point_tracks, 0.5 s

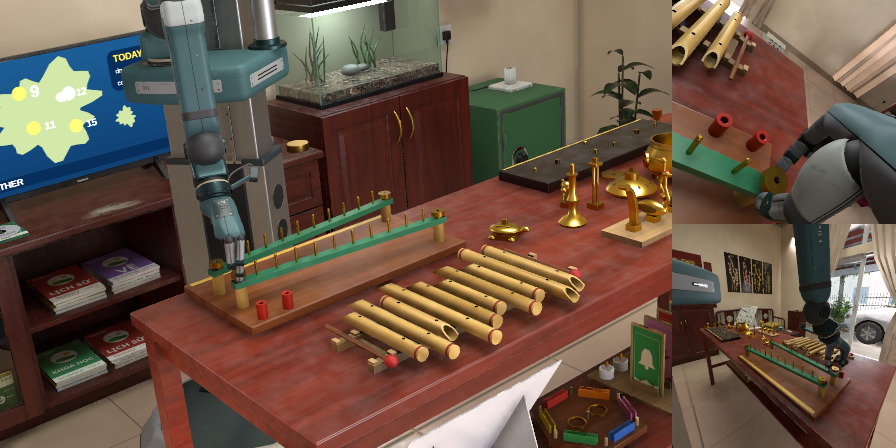R -180 86 1724, 10 93 36, 25 33 -91, 16, tips 16 25 124, 15 68 125, 7 45 69. Base. Camera 1551, -10 -93 -36
0: (227.3, 209.0, 1.681)
1: (234.9, 266.6, 1.740)
2: (237.9, 273.9, 1.707)
3: (0.016, 0.025, 0.124)
4: (0.015, 0.068, 0.125)
5: (0.007, 0.045, 0.069)
base: (0.000, 0.000, 0.000)

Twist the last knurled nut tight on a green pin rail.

0: (227.2, 208.8, 1.680)
1: (235.2, 267.5, 1.735)
2: (237.4, 272.7, 1.712)
3: (-0.001, 0.034, 0.124)
4: (0.032, 0.060, 0.125)
base: (0.000, 0.000, 0.001)
